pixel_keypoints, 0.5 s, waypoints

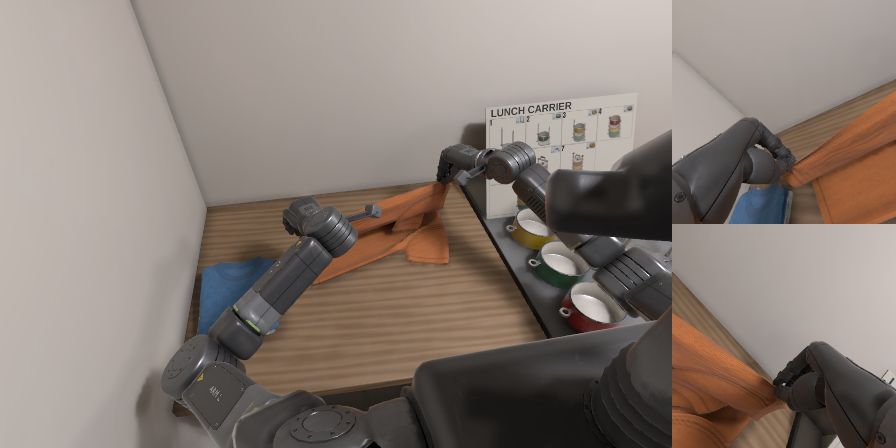R 278 -118 1000, -12 45 88, -44 -82 36, 0, tips 15 40 125, 22 50 126, 3 48 125, -12 47 122, -27 49 110. L -62 10 887, -12 45 88, 43 83 -36, 0, tips 14 -45 124, 22 -49 125, 7 -53 127, -12 -46 122, -28 -49 109. Base. Camera 764, -4 -72 -69

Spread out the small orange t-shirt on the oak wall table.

R634419493615460496610450495t507544473i496474486m503487493r500500500l500500500 L487503493482540497479528495t508460474i495525486m498515492r500500500l500500500 B500500500
